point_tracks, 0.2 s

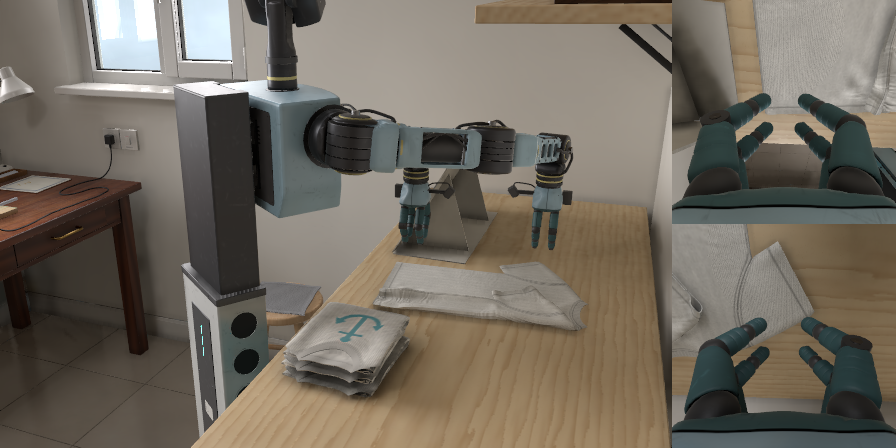R 493 36 1591, 1 94 33, 33 -32 89, 35, tips 19 -25 131, 19 25 131, -19 26 131, -19 -25 131. L 189 26 1605, 2 94 33, -33 32 -89, 27, tips 19 22 131, 19 -21 131, -19 -21 131, -19 21 131. Base. Camera 1483, -2 -94 -34
0: (547.4, 189.8, 1.552)
1: (542.2, 242.2, 1.567)
2: (543.4, 234.5, 1.616)
3: (0.019, -0.025, 0.131)
4: (0.019, 0.025, 0.131)
5: (-0.019, 0.026, 0.131)
6: (-0.019, -0.025, 0.131)
10: (414.9, 185.7, 1.565)
11: (411.6, 237.2, 1.584)
12: (415.9, 230.6, 1.626)
13: (0.019, 0.022, 0.131)
14: (0.019, -0.021, 0.131)
15: (-0.019, -0.021, 0.131)
16: (-0.019, 0.021, 0.131)
base: (0.000, 0.000, 0.000)

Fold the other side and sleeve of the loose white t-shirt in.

0: (544.3, 197.7, 1.561)
1: (539.1, 249.6, 1.578)
2: (540.4, 241.6, 1.626)
3: (0.019, -0.026, 0.131)
5: (-0.019, 0.025, 0.131)
10: (410.6, 195.1, 1.578)
11: (407.3, 246.4, 1.595)
12: (412.1, 239.1, 1.641)
13: (0.019, 0.024, 0.131)
14: (0.019, -0.024, 0.131)
15: (-0.019, -0.023, 0.131)
16: (-0.019, 0.023, 0.131)
